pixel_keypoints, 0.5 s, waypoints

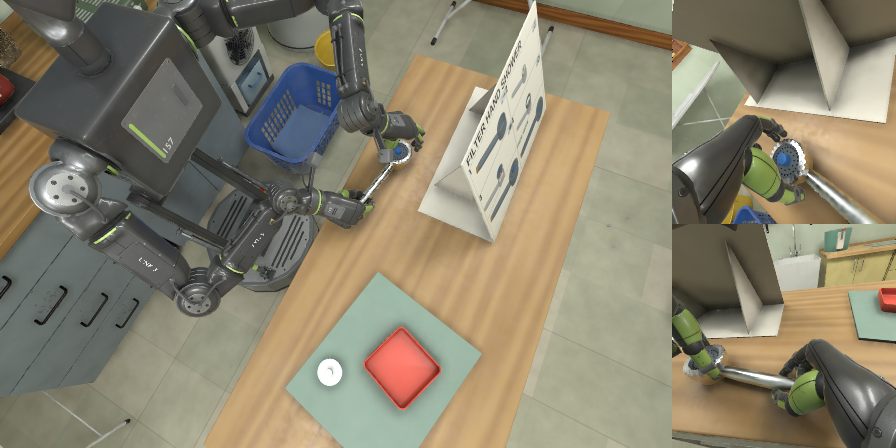R 73 -66 832, 50 -28 82, 77 57 -28, 10, tips 16 30 124, 16 64 125, 6 45 63, -10 43 56, -22 42 51. L 160 -184 832, 9 33 94, -92 38 -5, 80, tips 15 1 124, 24 -94 125, 7 -94 125, -10 -40 65, -22 -40 58. Base. Camera 783, -9 -33 -94

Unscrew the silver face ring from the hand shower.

R505477500525456498531463501t502509498i501491498r500500500l500500500 L567347499546379516577402482t500500500i500500500m500500500r500500500l501501502
